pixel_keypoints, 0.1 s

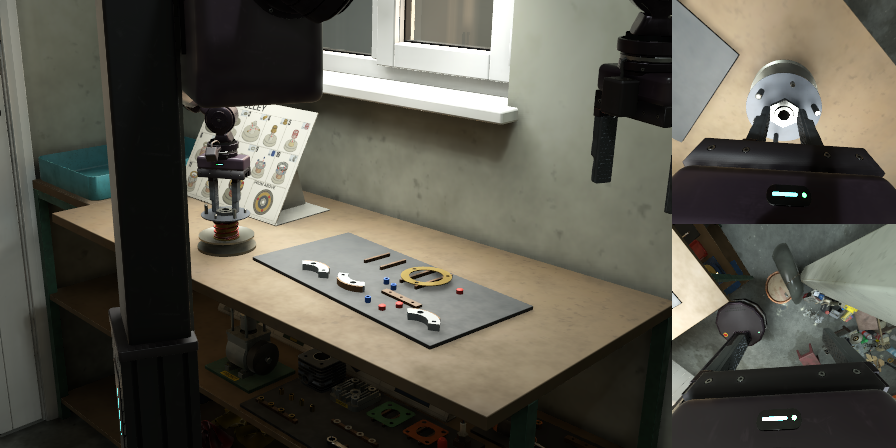R 315 -40 890, 0 95 31, 33 30 -90, 110. L -252 -39 1940, 0 95 31, -97 -8 23, 38. Base. Camera 1466, 0 -95 -31

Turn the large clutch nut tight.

R811269500760419500840467500 L387398500380473500399476501 B500500500
